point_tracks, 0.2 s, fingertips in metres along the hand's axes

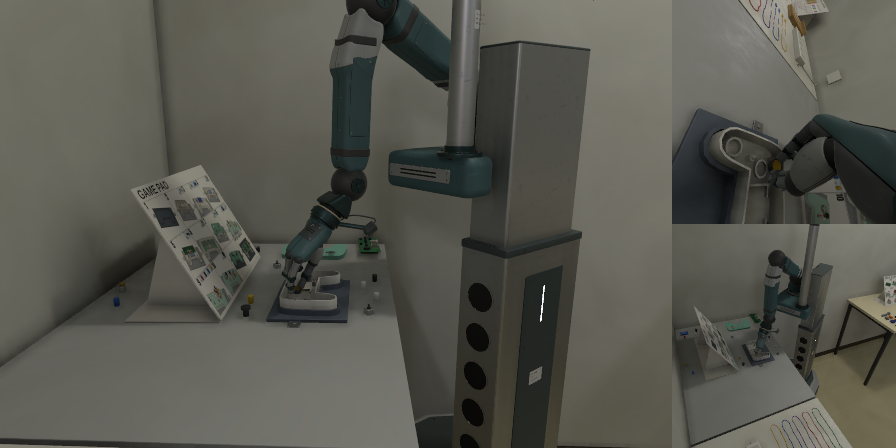R -81 126 966, -24 88 41, -61 19 -77, 6, tips 15 31 124, 15 61 125, 7 44 63. Base. Camera 1178, -1 -97 -23
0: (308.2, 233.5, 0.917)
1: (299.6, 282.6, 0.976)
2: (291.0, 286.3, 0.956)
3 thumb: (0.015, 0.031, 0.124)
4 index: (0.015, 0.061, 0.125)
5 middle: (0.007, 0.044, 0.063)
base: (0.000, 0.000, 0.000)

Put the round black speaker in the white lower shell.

0: (307.8, 240.2, 0.921)
1: (298.4, 289.3, 0.978)
2: (291.8, 292.1, 0.962)
3 thumb: (0.016, 0.040, 0.121)
4 index: (0.017, 0.051, 0.122)
